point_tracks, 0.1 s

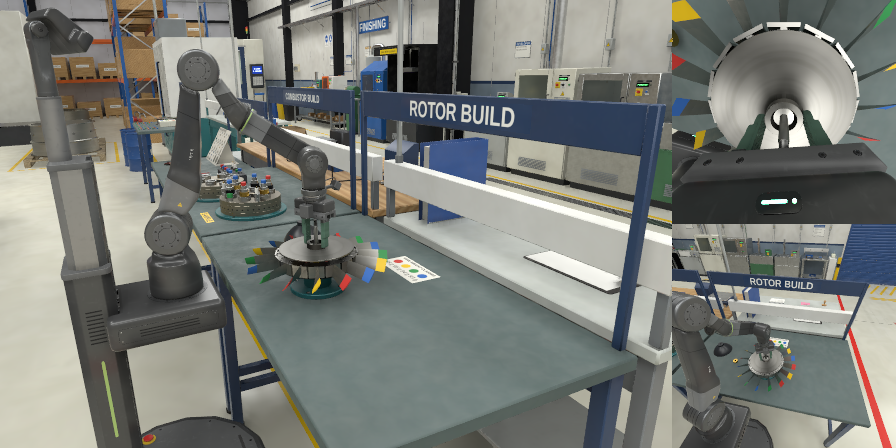R -56 47 1378, 3 96 29, 79 16 -60, 53. Base. Camera 593, -3 -96 -29
0: (313.2, 198.3, 1.342)
1: (305.3, 237.6, 1.400)
2: (325.2, 242.3, 1.356)
base: (0.000, 0.000, 0.000)

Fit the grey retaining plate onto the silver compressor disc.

0: (313.0, 199.7, 1.344)
1: (306.5, 239.2, 1.398)
2: (323.6, 243.2, 1.360)
